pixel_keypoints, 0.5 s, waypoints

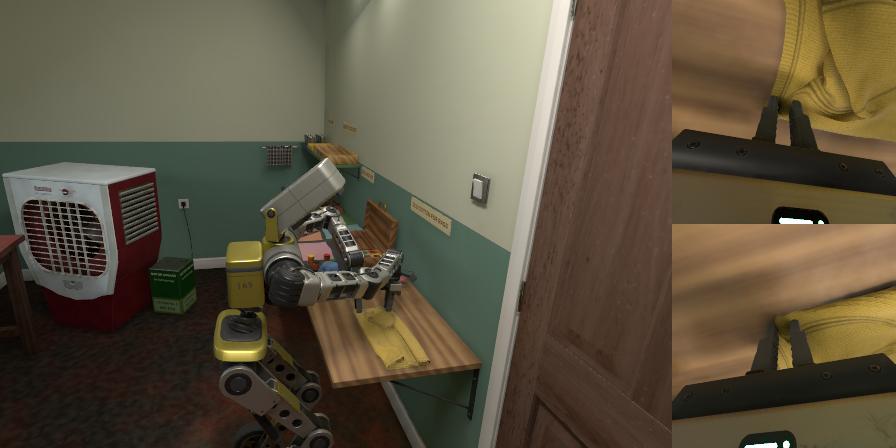R 206 329 1616, -9 97 24, 21 25 -94, 16. L 88 331 1599, 7 96 27, 21 25 -95, 15. Base. Camera 1570, 3 -95 -31

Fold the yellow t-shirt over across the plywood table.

R555584499550623495552628502 L519584498522628502521624495 B500500500
